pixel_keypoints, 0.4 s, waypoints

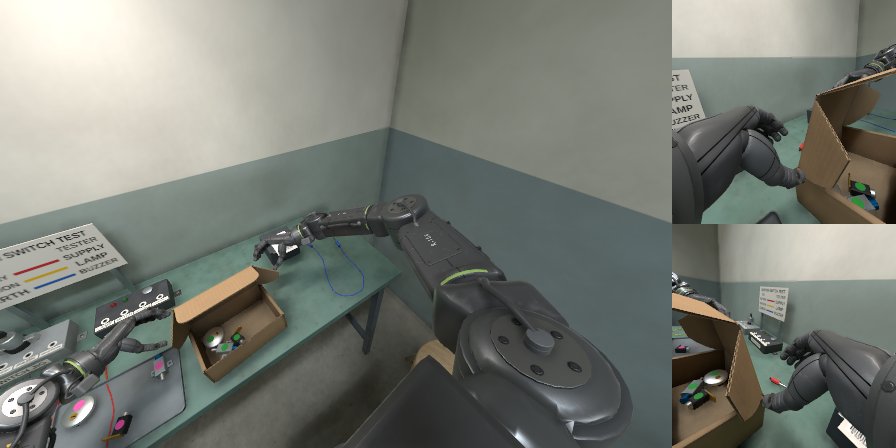R -213 117 684, -45 89 9, -89 -45 2, 52, tips 12 7 105, 17 71 106, 3 72 105, -11 72 102, -23 74 92. L -414 251 535, 53 27 80, 26 85 -45, 52, tips 12 -7 105, 18 -72 105, 3 -72 105, -11 -72 102, -23 -73 92. Base. Camera 1503, 0 -77 -64

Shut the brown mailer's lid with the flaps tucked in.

R442503502435562498417548498t500500500i500500500m500500500r500500500 L259658505327678494331626505t500500500i500500500m500500500r500500500 B500500500
